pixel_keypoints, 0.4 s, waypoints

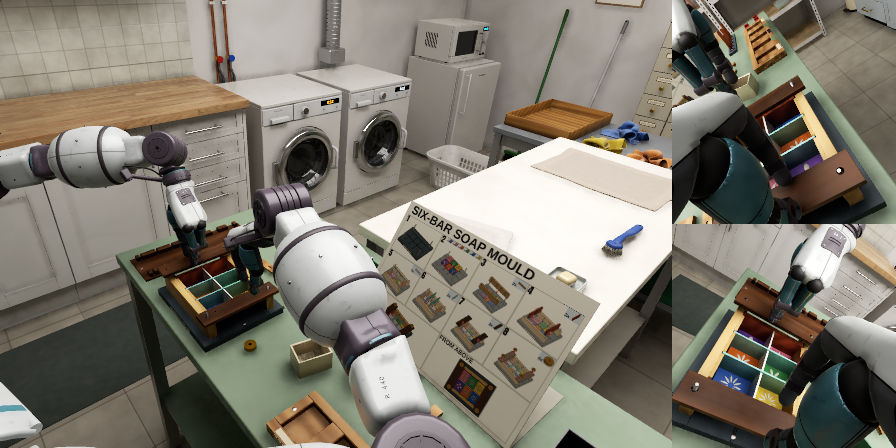R -183 118 940, -4 85 52, -56 -45 69, 14, tips 22 34 153, 23 83 155, 9 54 93. L -349 71 1072, -5 86 50, -68 -40 62, 5, tips 21 -40 153, 24 -77 155, 9 -55 79. Base. Camera 728, 4 -86 -52

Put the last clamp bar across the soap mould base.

R409510500415587502411576498t500499500i500501500m500500500 L350480504355543501358548505t501489497i501511497m500500500
